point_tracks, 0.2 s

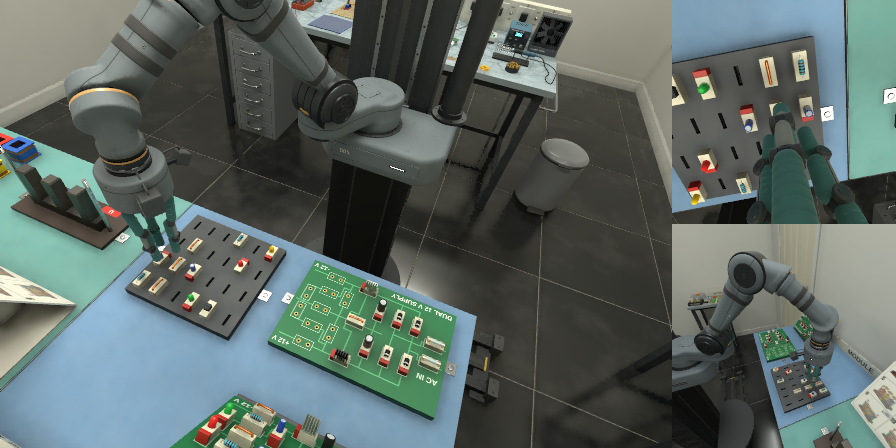R -326 43 701, -8 67 73, -98 6 -17, 26. Base. Camera 1466, 9 -67 -73
0: (143.6, 199.7, 0.613)
1: (175.3, 244.7, 0.705)
2: (149.2, 246.5, 0.697)
base: (0.000, 0.000, 0.000)

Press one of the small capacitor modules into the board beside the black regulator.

0: (134.8, 199.9, 0.630)
1: (166.3, 244.1, 0.721)
2: (140.8, 245.1, 0.714)
